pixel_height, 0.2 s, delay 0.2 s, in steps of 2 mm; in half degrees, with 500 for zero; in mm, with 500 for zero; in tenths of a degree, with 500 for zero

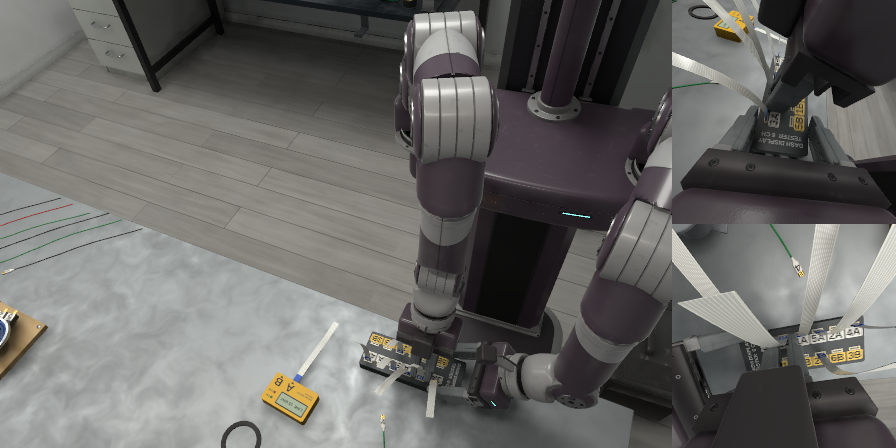R 64 848 378, -12 96 -25, -91 0 41, 14. L 100 857 374, -76 56 34, 40 0 91, 70. Base. Camera 1685, -8 76 65, 99 10 0

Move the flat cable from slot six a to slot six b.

R421368419500500500486 L442372410499500498490 B500500500
